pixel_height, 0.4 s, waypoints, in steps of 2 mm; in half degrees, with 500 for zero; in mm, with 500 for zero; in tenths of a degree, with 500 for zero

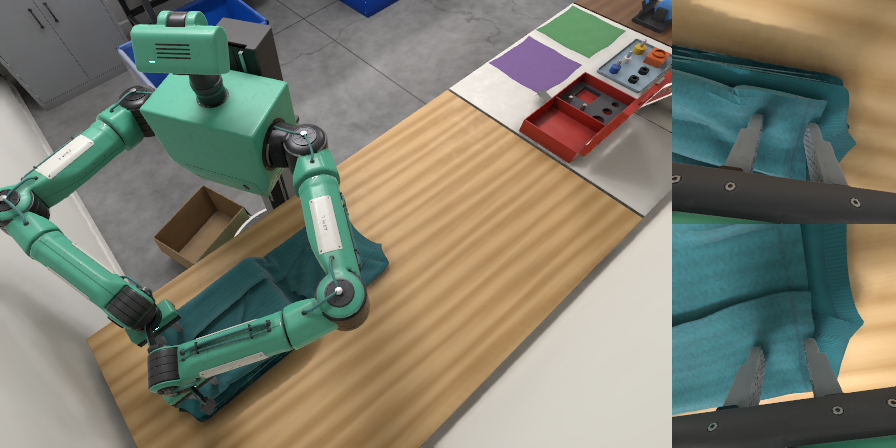R -498 1004 285, 0 100 -1, -77 -1 -64, 38. L -386 1004 155, 0 100 -1, -77 0 -63, 40. Base. Camera 1900, -6 86 51, 100 7 0

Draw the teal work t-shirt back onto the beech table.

R170333446500500500495 L204386446500500500493 B500500500
